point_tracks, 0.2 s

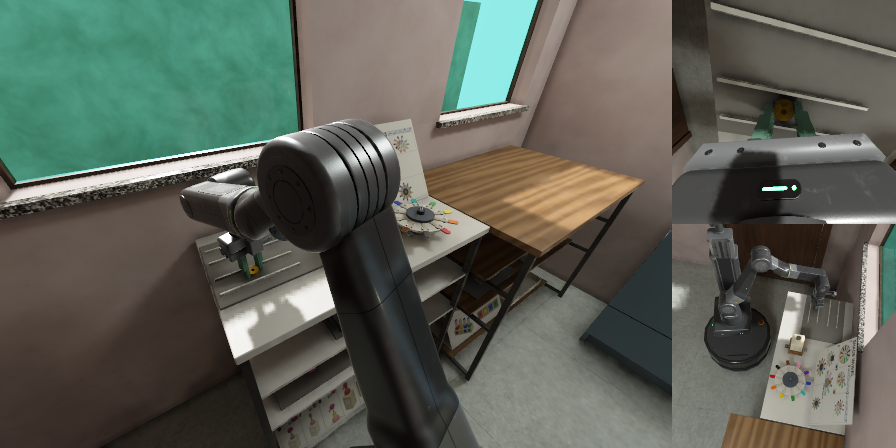R -210 115 679, 0 83 56, 65 -42 63, 27. Base. Head 42 34. Camera 496, 0 -83 -55
0: (242.8, 229.5, 0.612)
1: (243.8, 273.5, 0.664)
2: (259.5, 263.6, 0.694)
base: (0.000, 0.000, 0.000)
head: (0.735, 0.586)

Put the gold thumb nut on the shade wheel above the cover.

0: (242.4, 228.4, 0.610)
1: (248.2, 269.7, 0.671)
2: (254.9, 265.5, 0.683)
